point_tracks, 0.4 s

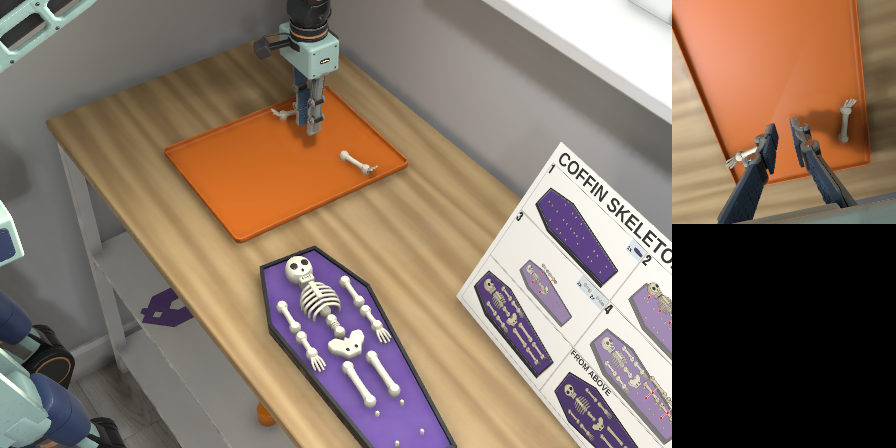R -49 -188 1660, -2 71 70, -58 -59 57, 21. Base. Camera 1930, 1 -70 -71
0: (307.7, 62.1, 1.576)
1: (314.0, 123.9, 1.648)
2: (301.1, 111.9, 1.672)
base: (0.000, 0.000, 0.000)

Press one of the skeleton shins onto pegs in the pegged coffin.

0: (296.3, 36.9, 1.657)
1: (300.0, 97.6, 1.728)
2: (292.5, 85.1, 1.754)
